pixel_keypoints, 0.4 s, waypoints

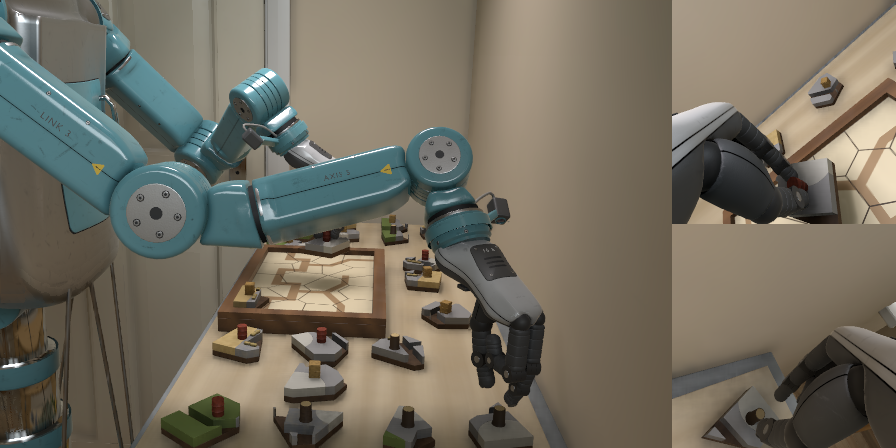R 158 154 660, -2 97 24, 43 22 -88, 11, tips 16 28 124, 15 65 125, 6 43 75. L -13 8 1041, -2 97 24, -100 -2 0, 2, tips 15 -34 125, 16 -58 126, 7 -44 70. Base. Camera 377, 2 -97 -24

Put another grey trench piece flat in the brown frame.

R671559500652727497670746503t500501500i500500500m500500500 L461396415456524413469523417t501496499i501504499m500500500 B500500500
